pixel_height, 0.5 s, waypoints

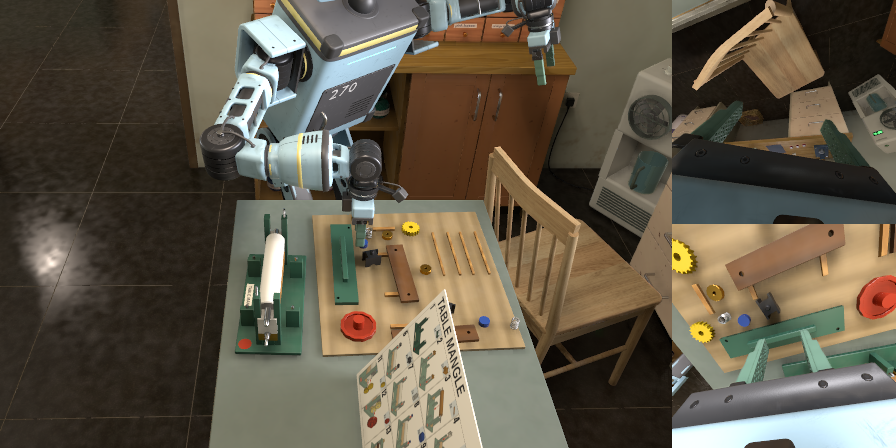R 91 1008 1140, 0 100 -1, 0 -1 -100, 46. L 600 817 1611, 32 94 -14, 43 -1 90, 110. Base. Camera 1128, 2 65 76, 100 -4 0

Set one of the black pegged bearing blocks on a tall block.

R372239083501468500500 L545070311
